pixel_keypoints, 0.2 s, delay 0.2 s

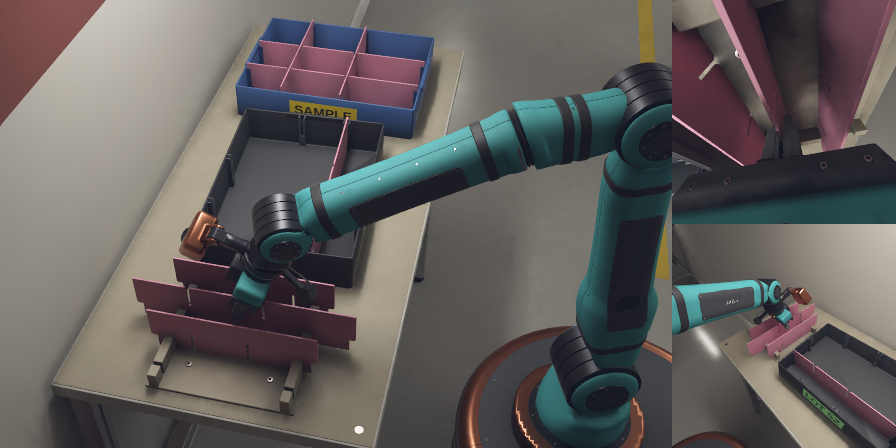R -162 143 1440, -36 61 70, -23 67 -70, 2. Camera 1155, 0 -72 -69

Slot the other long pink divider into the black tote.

R423513466401574466398586469
